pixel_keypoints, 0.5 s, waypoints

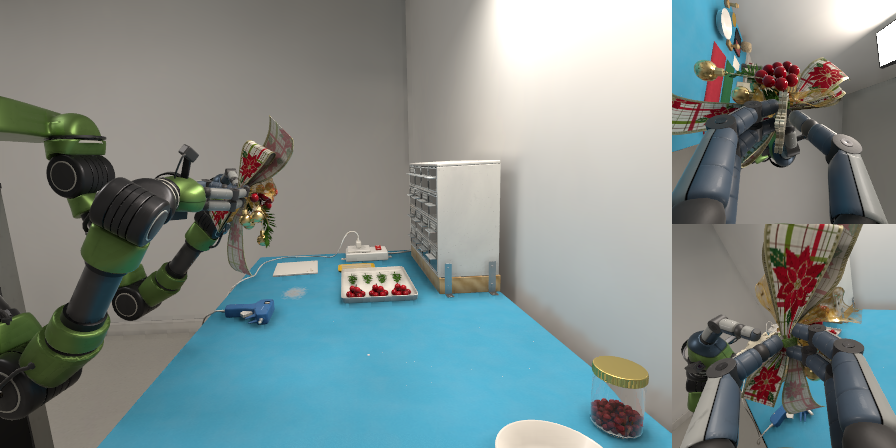R -194 -62 714, 62 -9 78, 75 37 -55, 4, tips 0 -9 142, 12 16 147, -12 7 144. L -207 -64 768, 53 7 -85, -3 -99 -10, 10, tips 0 14 146, 12 -14 147, -12 -13 146. Camera 364, -6 -98 -17

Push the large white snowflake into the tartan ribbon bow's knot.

R342452501398449498403453503t500518491i500479491m500488495 L384453498398440497400466498t500500500i500500500m500499501
